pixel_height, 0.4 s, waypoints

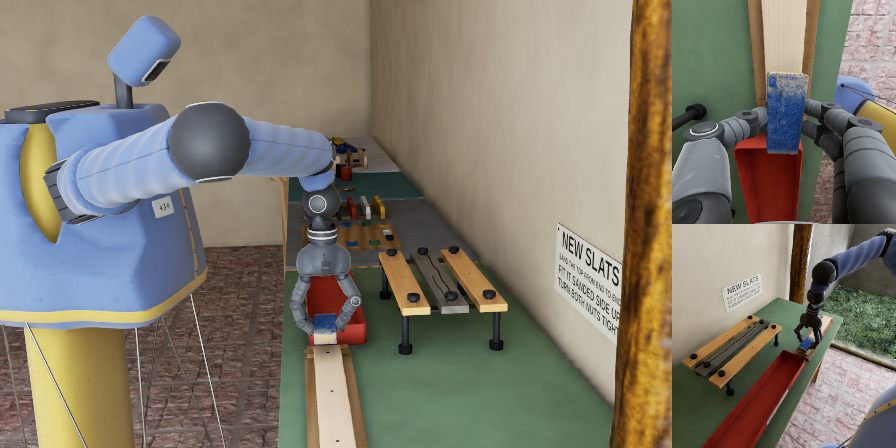R -36 563 1492, 0 100 1, -100 0 -1, 40, tips 0 -30 175, 15 32 177, -15 32 177. Base. Camera 650, -1 23 97, 100 3 0

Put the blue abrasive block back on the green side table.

R345318102500555501486t500540481i500467488m500468488 B500500500
